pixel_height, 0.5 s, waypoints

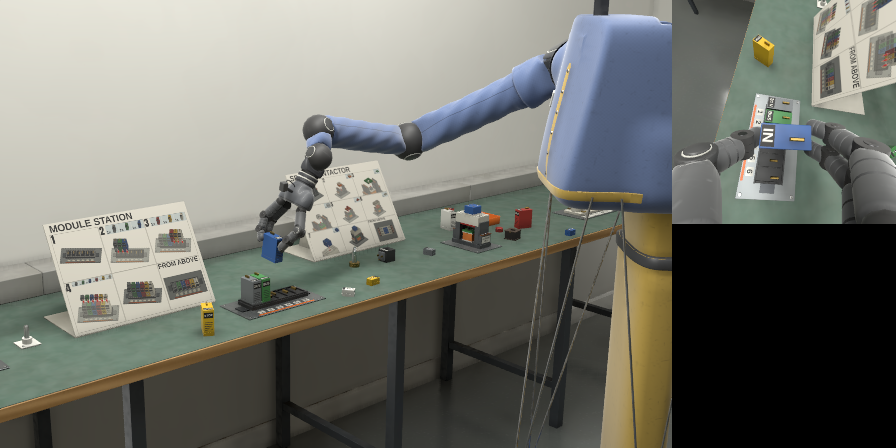R -163 673 2385, -45 84 -28, -69 -13 71, 51, tips 0 -36 175, 15 37 178, -15 37 177. Base. Camera 853, 0 25 97, 100 -1 0

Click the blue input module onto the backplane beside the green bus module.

R272259127493506488485t500542482i500462486m500463487 B500500500
